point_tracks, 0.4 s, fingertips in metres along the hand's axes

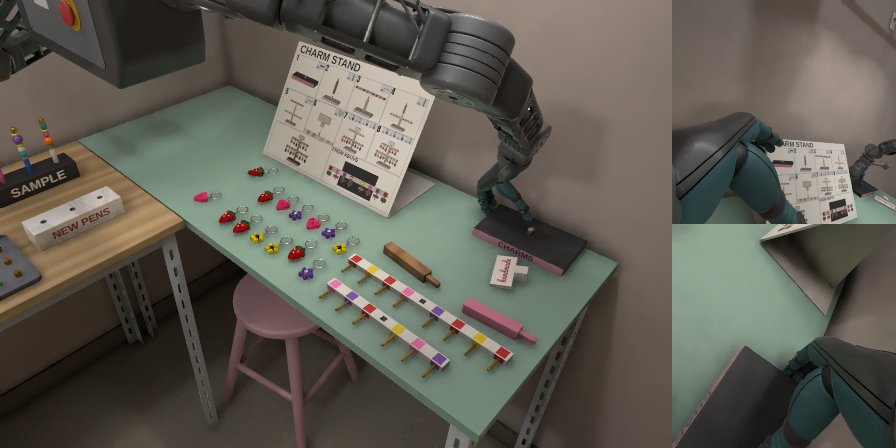R 368 -25 1157, 46 77 45, -57 -14 81, 86, tips 15 -5 124, 20 95 126, 3 95 125, -12 100 121. L -362 -415 1213, 71 70 -5, -69 68 -26, 96, tips 15 12 123, 21 -106 124, 4 -106 125, -13 -107 122. Base. Camera 724, 0 -79 -61
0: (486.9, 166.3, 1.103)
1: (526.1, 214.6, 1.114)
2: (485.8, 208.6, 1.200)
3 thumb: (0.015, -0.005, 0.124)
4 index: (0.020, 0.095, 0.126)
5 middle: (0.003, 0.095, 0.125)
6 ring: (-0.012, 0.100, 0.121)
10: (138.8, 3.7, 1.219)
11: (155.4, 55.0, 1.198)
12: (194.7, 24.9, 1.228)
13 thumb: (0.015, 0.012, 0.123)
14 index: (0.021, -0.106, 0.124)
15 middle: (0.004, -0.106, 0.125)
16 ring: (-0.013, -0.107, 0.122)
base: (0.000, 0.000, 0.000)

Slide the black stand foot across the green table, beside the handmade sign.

0: (489.7, 168.8, 1.099)
1: (526.8, 216.8, 1.113)
2: (491.7, 212.0, 1.188)
3 thumb: (0.015, -0.006, 0.124)
4 index: (0.021, 0.095, 0.127)
5 middle: (0.004, 0.088, 0.126)
6 ring: (-0.013, 0.100, 0.121)
10: (139.1, 4.1, 1.219)
11: (155.7, 55.4, 1.197)
12: (195.0, 25.3, 1.227)
